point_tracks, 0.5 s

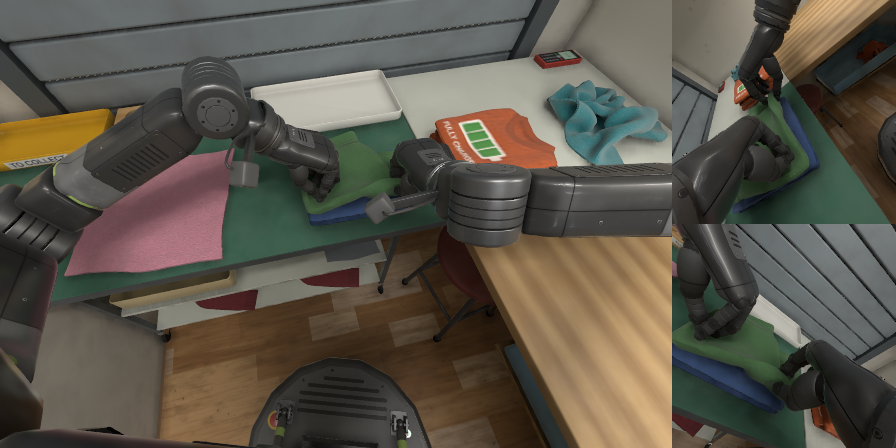R 111 -68 503, -4 26 97, -16 -95 25, 2, tips 18 39 123, 21 57 125, 9 55 127, -12 48 121, -28 51 109. L -33 -52 507, 1 52 85, -97 21 -11, 0, tips 14 -48 122, 22 -50 126, 7 -51 125, -12 -47 122, -28 -49 109. Base. Head 5 50. Camera 1258, -1 -52 -86
0: (421.3, 148.8, 0.388)
1: (400.3, 189.6, 0.501)
2: (397.5, 178.0, 0.506)
3: (0.018, 0.039, 0.123)
4: (0.021, 0.057, 0.125)
5: (0.009, 0.055, 0.127)
6: (-0.012, 0.048, 0.121)
7: (-0.028, 0.051, 0.109)
10: (310.5, 140.3, 0.404)
11: (310.6, 194.0, 0.506)
12: (321.9, 191.8, 0.508)
13: (0.014, -0.048, 0.122)
14: (0.022, -0.050, 0.126)
15: (0.007, -0.051, 0.125)
16: (-0.012, -0.047, 0.122)
17: (-0.028, -0.049, 0.109)
base: (0.000, 0.000, 0.000)
head: (0.086, 0.874)

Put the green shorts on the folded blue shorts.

0: (433.8, 143.1, 0.389)
1: (408.1, 184.0, 0.503)
2: (404.6, 173.2, 0.507)
3: (0.021, 0.080, 0.098)
4: (0.019, 0.033, 0.114)
5: (0.005, 0.039, 0.118)
10: (310.5, 141.2, 0.406)
11: (310.4, 194.6, 0.507)
12: (321.6, 192.4, 0.509)
13: (0.021, -0.082, 0.099)
14: (0.018, -0.024, 0.112)
15: (0.005, -0.039, 0.119)
head: (0.087, 0.873)
